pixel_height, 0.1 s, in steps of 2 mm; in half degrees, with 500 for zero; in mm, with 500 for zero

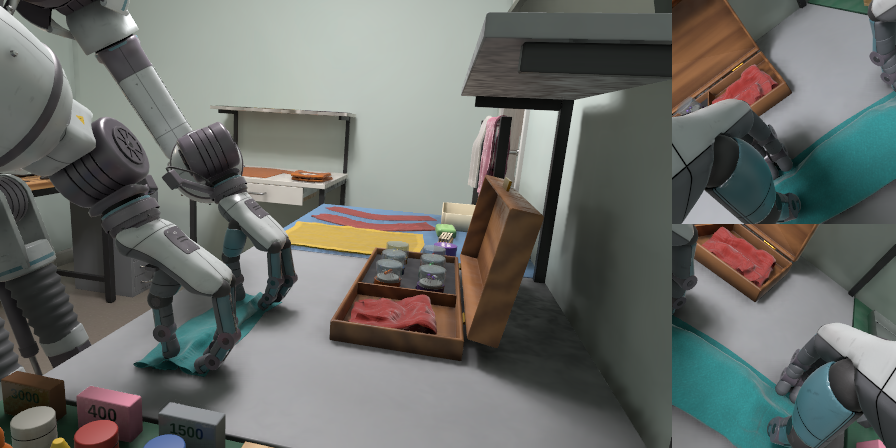R -170 293 548, -8 100 2, 98 8 -17, 29, tips 21 34 153, 30 83 155, 6 83 155. L -124 294 746, -7 100 1, -95 -7 29, 28, tips 21 -34 153, 30 -83 155, 6 -82 154. Camera 1096, 1 22 98, 100 -6 0

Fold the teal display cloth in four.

R175348399500500502499t500500500i500499500m500499500 L242294399501500501499t500500500i500501500m500500500
